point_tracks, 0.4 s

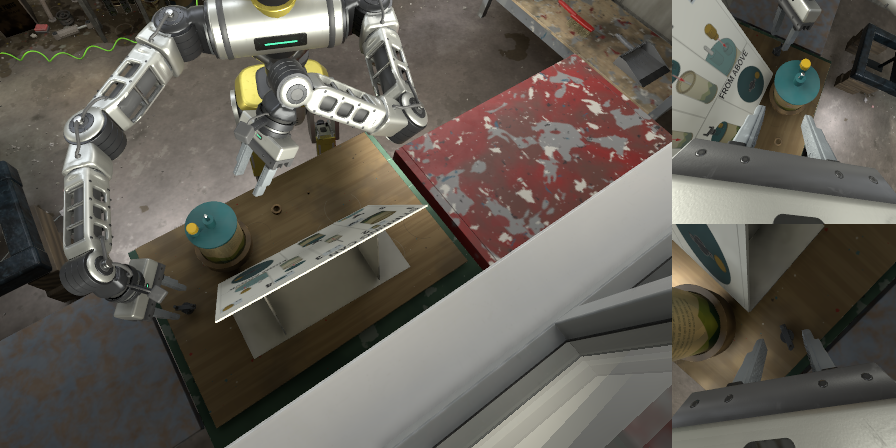R -341 165 801, 33 40 85, -6 91 -41, 50. L -168 -87 734, -45 68 58, -67 -68 28, 52. Base. Camera 1793, 3 -41 -91
0: (130.0, 285.7, 0.698)
1: (178.7, 284.3, 0.815)
2: (170.9, 317.2, 0.786)
10: (270.3, 127.3, 0.664)
11: (237.5, 166.4, 0.744)
12: (259.9, 190.5, 0.723)
base: (0.000, 0.000, 0.000)

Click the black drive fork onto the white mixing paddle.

0: (129.8, 285.7, 0.699)
1: (178.5, 284.4, 0.816)
2: (170.7, 317.4, 0.787)
10: (297.6, 112.2, 0.673)
11: (261.9, 152.8, 0.753)
12: (288.9, 177.6, 0.731)
